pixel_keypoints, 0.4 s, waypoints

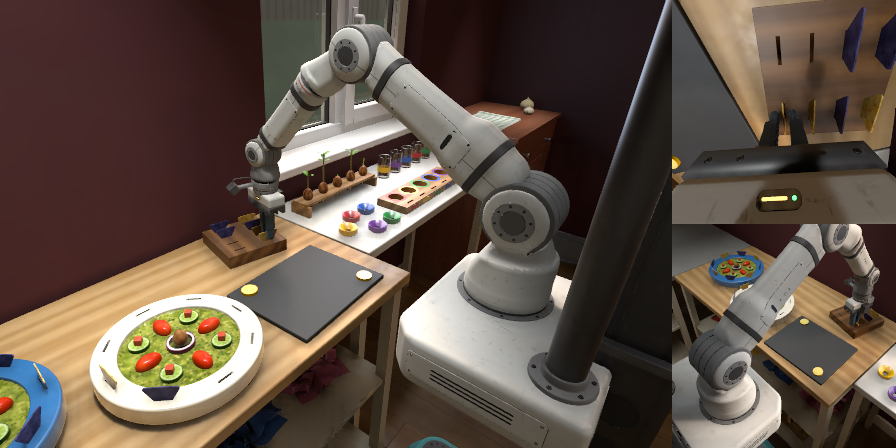R -183 22 1152, -2 89 45, -63 -36 69, 14. Base. Camera 1406, 3 -89 -45

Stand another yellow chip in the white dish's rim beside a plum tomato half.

R429449500434513502429508497 B500500500
